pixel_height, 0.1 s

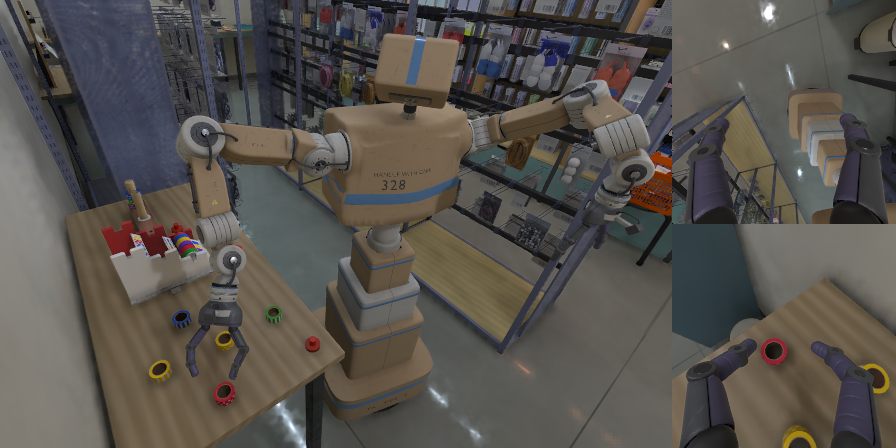R -226 692 386, -4 71 -70, -100 0 6, 64, tips 0 -40 146, 0 40 147. L 637 537 643, 0 100 0, -94 0 -35, 126, tips 0 75 146, 0 -74 147. Base. Camera 772, 3 60 80, 100 -5 0

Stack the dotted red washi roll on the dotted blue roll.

R220378061494492500501t500499500i500500500 L577249235 B500500500
